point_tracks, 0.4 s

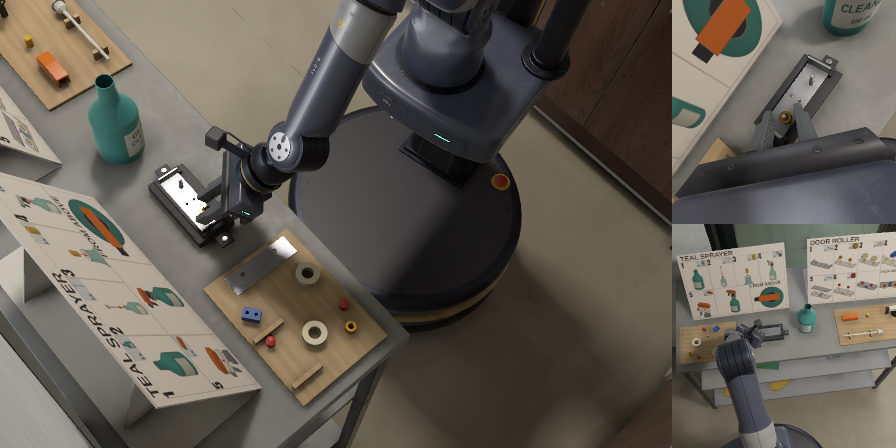R -206 -27 1247, -69 36 63, -3 -88 48, 30. Camera 1917, 8 -48 -88
0: (251.7, 175.4, 1.172)
1: (203.8, 219.9, 1.236)
2: (205.3, 192.5, 1.259)

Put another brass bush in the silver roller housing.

0: (263.0, 172.8, 1.146)
1: (214.2, 220.2, 1.208)
2: (214.1, 192.2, 1.231)
